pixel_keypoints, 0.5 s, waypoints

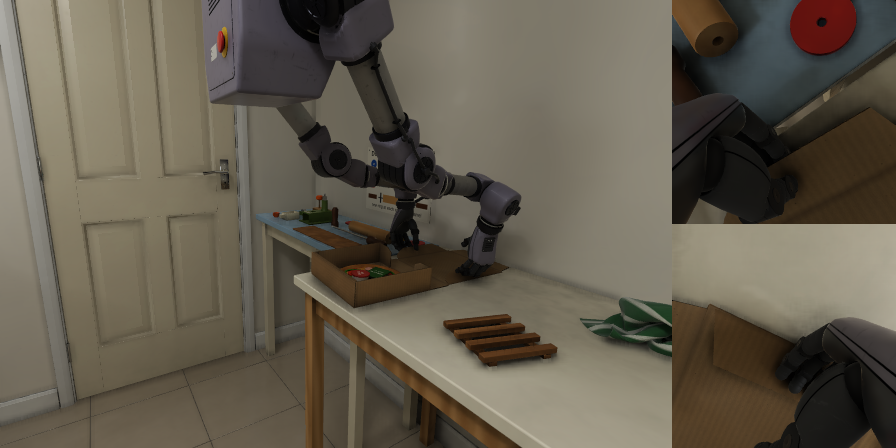R 383 96 1074, -27 27 92, 13 96 -25, 57, tips 15 9 124, 24 83 126, 5 79 125, -14 85 121, -36 85 110. L 267 81 1245, 35 87 -36, 43 -49 -76, 0, tips 16 -46 121, 21 -58 124, 5 -58 125, -12 -61 122, -32 -67 109. Base. Camera 370, 2 -98 -22

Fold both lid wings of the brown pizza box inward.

R654541507625532508631575506t500501500i501503499m500512501r500501500l500500500 L563489499580533499576536499t506472483i498521490m500512495r500502499l494502500 B500500500
